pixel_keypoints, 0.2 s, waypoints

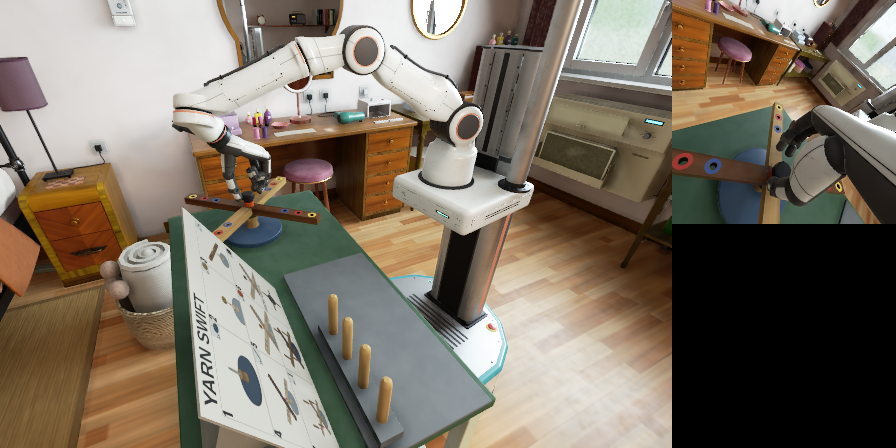R -264 -102 996, 0 85 53, 59 -43 69, 49, tips 21 29 177, 33 99 179, 9 99 177, -14 57 94, -30 55 84. Base. Camera 577, 0 -85 -53

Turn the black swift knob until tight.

R406388513405450517418440509t500509499i500500500m500500500r500500500l501501499 B500500500
